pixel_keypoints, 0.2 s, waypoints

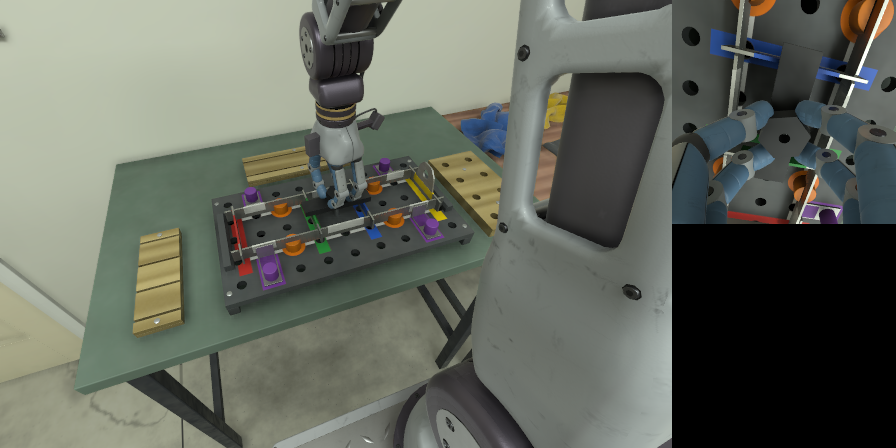R 0 -57 589, 0 68 73, 56 61 -57, 16, tips 19 -15 146, 18 17 146, -18 15 146, -18 -15 146. Camera 461, 0 -68 -73

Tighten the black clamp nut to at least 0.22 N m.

R499365497496446491503456504t500500500i500499500m500500500r500500500
